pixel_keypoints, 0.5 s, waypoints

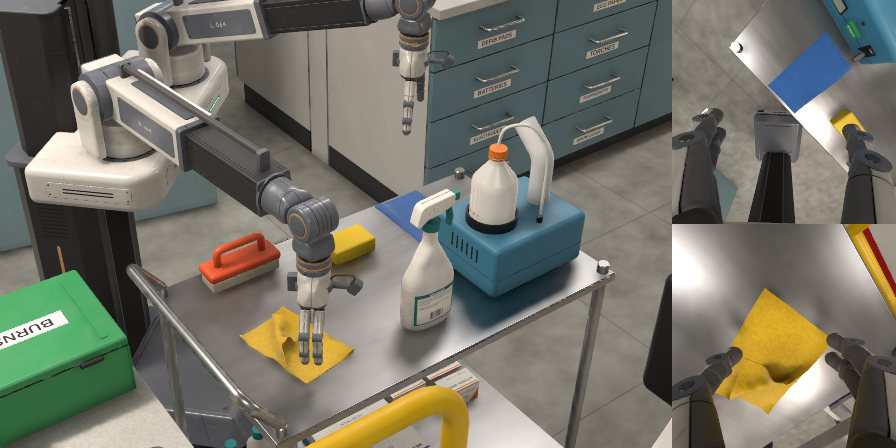R -37 199 1687, 0 85 53, -10 53 -85, 93, tips 0 -56 145, 12 54 146, -12 54 147. L 158 -238 2001, 1 82 57, -18 56 -81, 126, tips 0 75 145, 12 -74 147, -12 -74 147. Camera 2020, -1 -82 -57

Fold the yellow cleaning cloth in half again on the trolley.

R479581503488644493468683512t500512500i500478500m500478500 L576251500569354500578306500
